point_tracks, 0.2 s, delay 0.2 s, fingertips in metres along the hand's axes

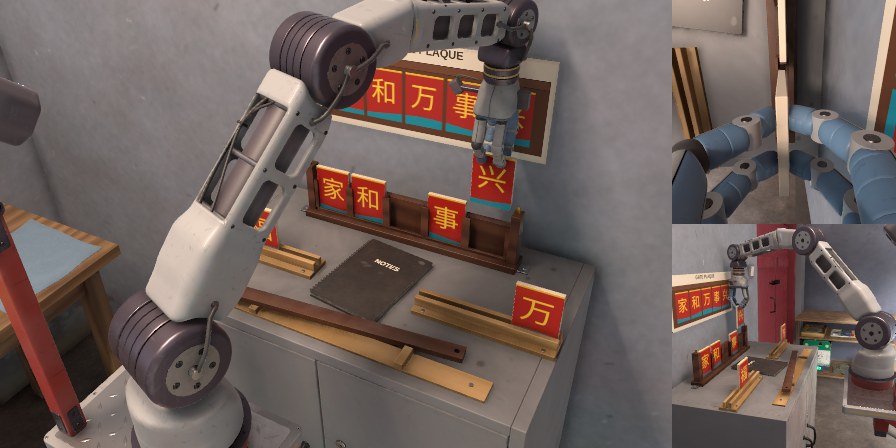R 286 -123 1214, 5 82 57, 51 -52 69, 1, tips 18 -9 145, 18 8 146, -18 8 145, -18 -9 145. Base. Camera 837, -6 -82 -56
0: (498.1, 94.0, 1.145)
1: (490.3, 157.9, 1.207)
2: (494.3, 152.6, 1.221)
3 thumb: (0.018, -0.009, 0.145)
4 index: (0.018, 0.008, 0.146)
5 middle: (-0.018, 0.008, 0.145)
6 ring: (-0.018, -0.009, 0.145)
base: (0.000, 0.000, 0.000)

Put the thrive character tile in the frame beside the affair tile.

0: (495.9, 117.9, 1.171)
1: (488.5, 179.0, 1.233)
2: (492.2, 173.9, 1.246)
3 thumb: (0.018, 0.013, 0.132)
4 index: (0.018, -0.024, 0.124)
5 middle: (-0.018, -0.023, 0.125)
6 ring: (-0.018, 0.022, 0.126)
